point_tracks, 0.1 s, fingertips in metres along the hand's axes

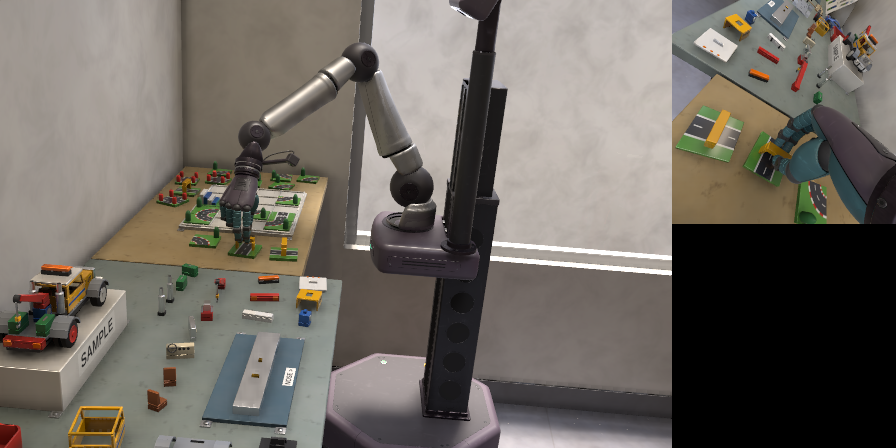R -210 27 1588, -6 94 34, -16 33 -93, 8, tips 15 35 124, 23 59 125, 6 58 125, -10 40 61, -21 40 55. Base. Camera 623, 6 -94 -34
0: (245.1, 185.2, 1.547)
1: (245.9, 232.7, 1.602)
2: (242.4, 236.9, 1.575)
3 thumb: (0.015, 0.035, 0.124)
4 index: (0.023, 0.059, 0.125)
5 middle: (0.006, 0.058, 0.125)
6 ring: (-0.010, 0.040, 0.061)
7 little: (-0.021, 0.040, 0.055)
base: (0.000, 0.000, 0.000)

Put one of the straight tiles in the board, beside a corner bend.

0: (245.3, 171.6, 1.542)
1: (245.8, 220.3, 1.592)
2: (242.8, 223.1, 1.574)
3 thumb: (0.016, 0.042, 0.122)
4 index: (0.023, 0.056, 0.124)
5 middle: (0.006, 0.055, 0.124)
6 ring: (-0.010, 0.040, 0.059)
7 little: (-0.021, 0.040, 0.054)
